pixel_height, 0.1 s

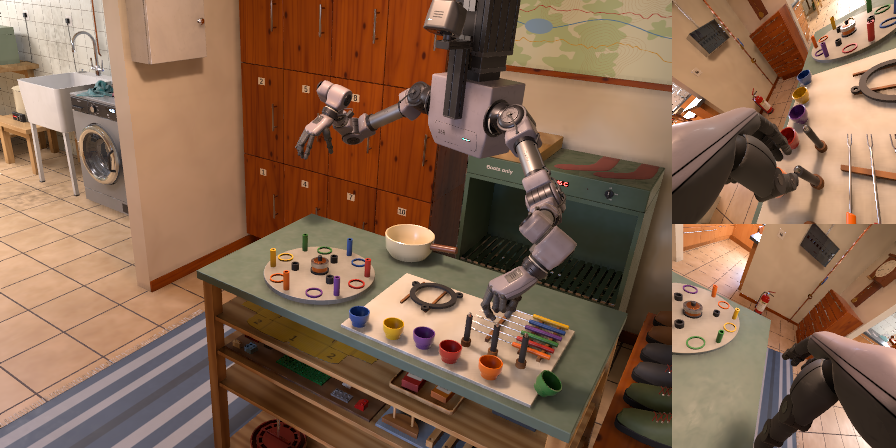R -47 639 2066, 0 100 0, -82 0 -57, 96, tips 15 -12 123, 26 105 124, 5 106 125, -16 106 122, -40 102 103. L 439 792 1251, 0 100 1, 100 0 8, 25, tips 15 -27 124, 22 -67 125, 5 -67 125, -11 -41 66, -27 -38 60. Base. Camera 931, 1 41 91, 100 -3 0

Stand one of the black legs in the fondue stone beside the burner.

L498316126500500500501t500500500i500500500m500500500r500500500l500500500 B500500500
